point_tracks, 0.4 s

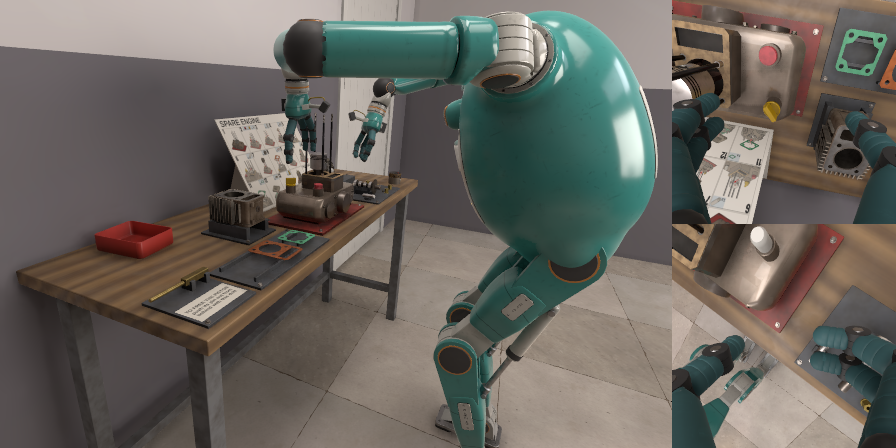R 81 -213 1308, -31 95 4, -21 -11 97, 56, tips 0 -43 144, 12 30 132, -12 29 131. L -95 -191 1060, 0 91 42, -33 40 -85, 110, tips 0 64 145, 12 -63 146, -12 -62 147. Base. Camera 1063, 4 -94 -33
0: (371.8, 121.7, 1.303)
1: (363.4, 156.7, 1.271)
2: (356.9, 157.8, 1.345)
3: (0.000, -0.043, 0.144)
4: (0.012, 0.030, 0.132)
5: (-0.012, 0.029, 0.131)
10: (296.7, 103.0, 1.010)
11: (288.0, 156.6, 1.005)
12: (308.4, 144.5, 1.116)
13: (0.000, 0.064, 0.145)
14: (0.012, -0.063, 0.146)
15: (-0.012, -0.062, 0.147)
base: (0.000, 0.000, 0.000)

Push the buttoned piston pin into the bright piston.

0: (380.5, 130.9, 1.307)
1: (367.4, 166.4, 1.308)
2: (368.9, 166.2, 1.355)
3: (0.000, -0.028, 0.130)
4: (0.012, 0.017, 0.131)
5: (-0.012, 0.018, 0.131)
10: (296.7, 103.0, 1.010)
11: (287.8, 156.6, 1.004)
12: (308.4, 144.5, 1.116)
13: (0.000, 0.064, 0.146)
14: (0.012, -0.063, 0.147)
15: (-0.012, -0.063, 0.147)
